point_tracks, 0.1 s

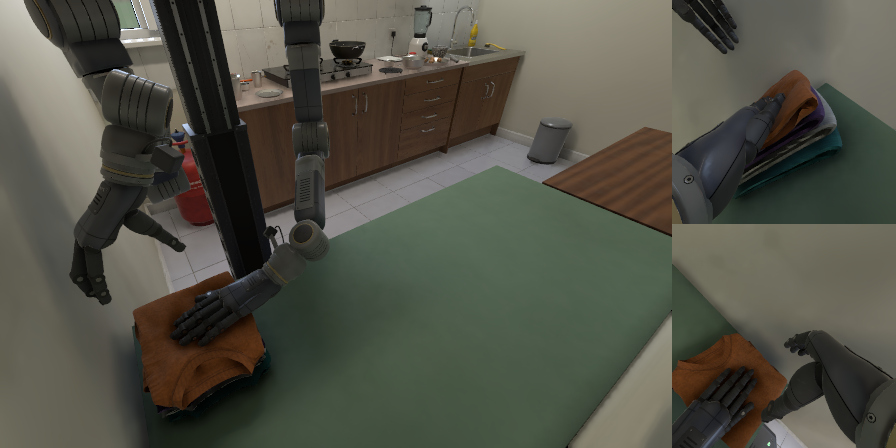R -293 68 464, 12 75 65, -65 55 -52, 96, tips 15 -13 123, 21 105 124, 4 106 126, -13 107 122, -28 105 102. L -214 206 620, -33 87 35, 74 1 68, 30, tips 56 -104 74, 27 -144 97, 4 -154 102, -18 -145 98, -40 -123 85. Base. Camera 1354, -2 -79 -61
0: (91.2, 205.6, 0.386)
1: (176.7, 245.6, 0.494)
2: (101.1, 293.9, 0.433)
3: (0.015, -0.013, 0.123)
4: (0.021, 0.105, 0.124)
5: (0.004, 0.106, 0.126)
6: (-0.013, 0.107, 0.122)
7: (-0.028, 0.105, 0.102)
10: (242.7, 276.8, 0.577)
11: (240.8, 322.4, 0.636)
12: (216.8, 327.7, 0.603)
13: (0.056, -0.104, 0.074)
14: (0.027, -0.144, 0.097)
15: (0.004, -0.154, 0.102)
16: (-0.018, -0.145, 0.098)
17: (-0.040, -0.123, 0.085)
base: (0.000, 0.000, 0.000)

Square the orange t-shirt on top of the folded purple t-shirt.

0: (91.1, 206.0, 0.386)
1: (176.6, 245.9, 0.494)
2: (101.1, 294.2, 0.433)
7: (-0.029, 0.105, 0.102)
10: (242.3, 277.6, 0.577)
11: (238.4, 323.2, 0.634)
12: (222.0, 327.2, 0.611)
13: (0.054, -0.104, 0.075)
14: (0.026, -0.140, 0.101)
15: (0.004, -0.147, 0.109)
16: (-0.018, -0.143, 0.101)
17: (-0.040, -0.122, 0.086)
